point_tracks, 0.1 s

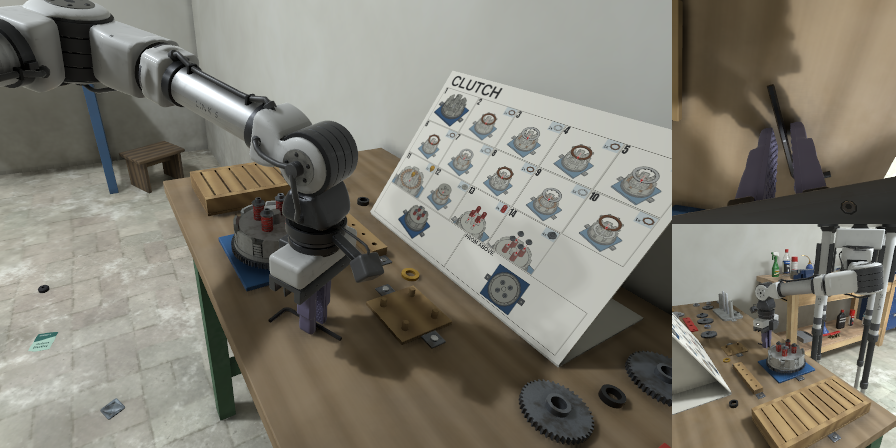R -30 123 535, -5 86 51, -58 39 -71, 14. Base. Camera 392, 5 -86 -51
0: (314.8, 240.5, 0.474)
1: (320.3, 310.1, 0.547)
2: (304.3, 324.3, 0.523)
base: (0.000, 0.000, 0.000)

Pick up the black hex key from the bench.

0: (314.8, 240.4, 0.474)
1: (317.2, 312.8, 0.543)
2: (307.7, 321.3, 0.528)
